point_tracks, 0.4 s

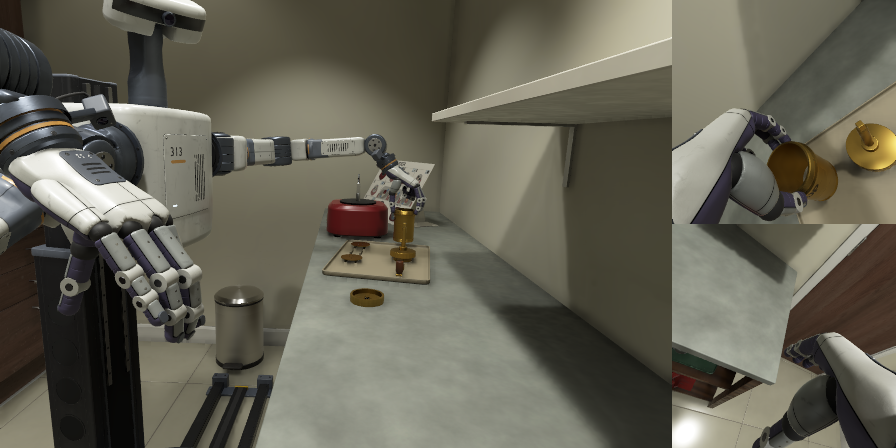R -178 73 367, -3 98 19, 98 7 -19, 96, tips 15 -12 123, 21 106 124, 4 106 125, -13 107 122, -28 104 102. L 218 -46 1346, -3 98 19, -97 -7 22, 57, tips 15 -11 124, 24 -82 125, 6 -83 125, -10 -40 60, -21 -40 54. Base. Camera 1147, 3 -98 -19
0: (119.0, 167.6, 0.344)
1: (69.5, 301.2, 0.378)
2: (189.7, 315.5, 0.356)
3: (0.015, -0.012, 0.123)
4: (0.021, 0.106, 0.124)
5: (0.004, 0.106, 0.125)
6: (-0.013, 0.107, 0.122)
7: (-0.028, 0.104, 0.102)
10: (406.5, 170.3, 1.324)
11: (391.9, 207.8, 1.355)
12: (416.5, 209.4, 1.338)
13: (0.015, -0.011, 0.124)
14: (0.024, -0.082, 0.125)
15: (0.006, -0.083, 0.125)
16: (-0.010, -0.040, 0.060)
17: (-0.021, -0.040, 0.054)
base: (0.000, 0.000, 0.000)

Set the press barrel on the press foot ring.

0: (116.4, 167.6, 0.343)
1: (67.4, 301.6, 0.377)
2: (187.7, 315.7, 0.355)
10: (389.4, 146.7, 1.236)
11: (376.6, 187.7, 1.258)
12: (397.4, 188.2, 1.261)
13: (0.017, -0.040, 0.119)
14: (0.023, -0.067, 0.123)
15: (0.006, -0.067, 0.121)
16: (-0.010, -0.041, 0.058)
17: (-0.021, -0.040, 0.052)
